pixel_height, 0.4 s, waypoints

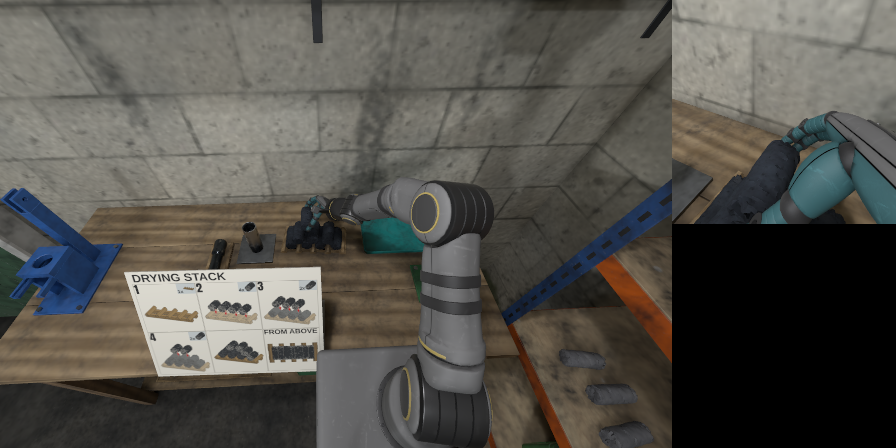R -87 618 554, -62 78 -2, -7 -3 100, 79, tips 12 -11 102, 18 81 104, 4 81 105. Base. Head -3 50. Camera 761, 0 77 64, 100 0 0

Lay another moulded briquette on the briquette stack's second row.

R306221114496506504485t498510502i500485501m500485499 B500500500 E500500
